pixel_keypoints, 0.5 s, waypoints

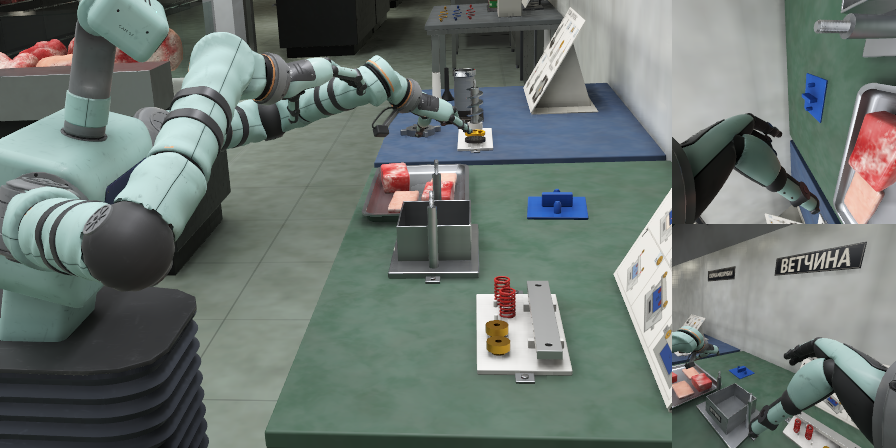R -15 -171 1246, 25 40 88, 89 -45 -5, 81, tips 13 -10 103, 18 89 104, 3 90 105. L 212 -181 1756, 26 41 87, -96 4 27, 61, tips 13 11 103, 13 -89 104, 5 -37 63. Base. Camera 558, -6 -95 -31

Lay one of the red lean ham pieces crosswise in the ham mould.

R464243500 L593318507576373504619372507t500500500i500500500m500500500 B500500500
